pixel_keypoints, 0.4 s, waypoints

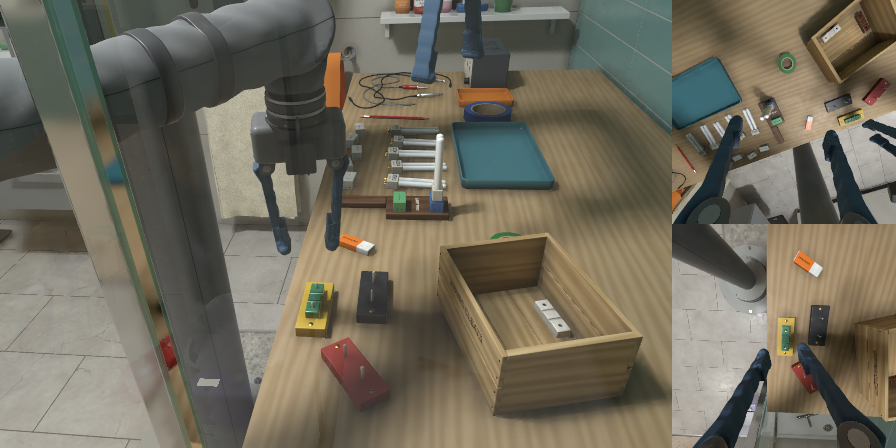R -35 16 651, 4 81 59, 100 -8 5, 43. L 158 -226 728, 5 85 53, -64 43 -64, 124. Camera 1273, -5 -85 -53

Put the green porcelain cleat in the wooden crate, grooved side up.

R469495584456601585501603569 L618127500
